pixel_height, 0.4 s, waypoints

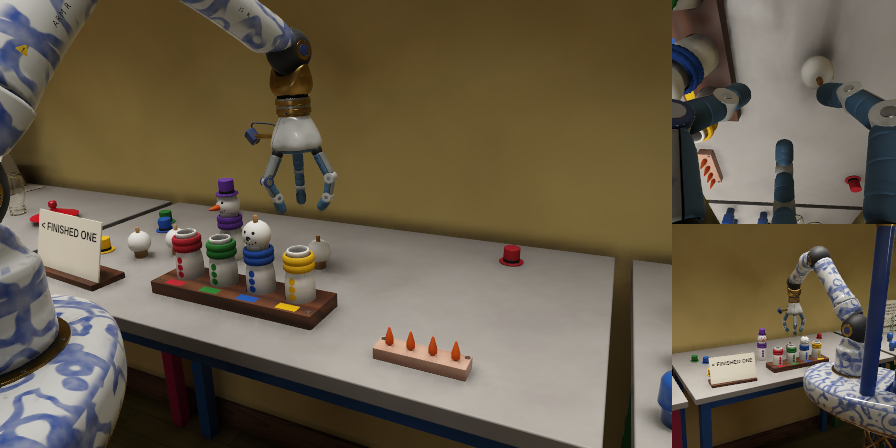R -71 250 890, 2 100 -4, 82 0 57, 62, tips 0 -39 146, 34 19 146, -34 20 146. Base. Camera 392, -1 31 95, 100 4 0

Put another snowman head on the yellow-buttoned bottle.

R313211113505560500499t500501500i500500500m499500500 B500501500
